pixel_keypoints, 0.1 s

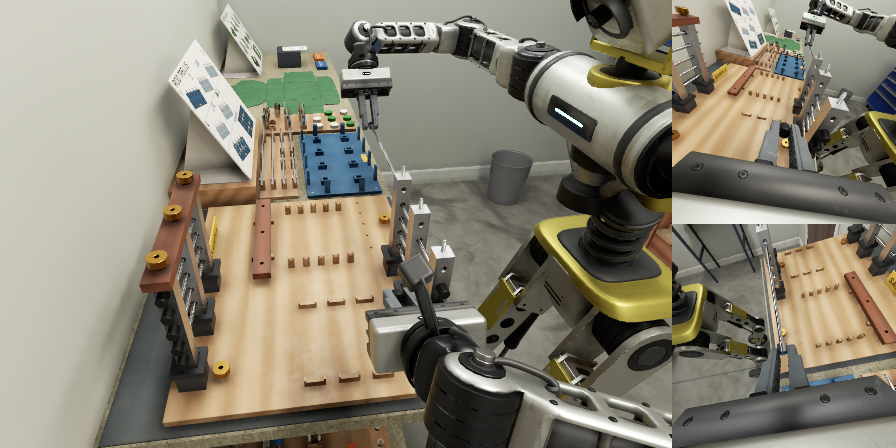R 76 -223 964, 10 98 -17, -99 8 -10, 12. L 77 92 534, -12 -21 97, 99 -8 11, 14. Base. Camera 1419, -1 -82 -57

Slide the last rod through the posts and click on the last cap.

R527275500537348499529349500 L623704501593604487577606490
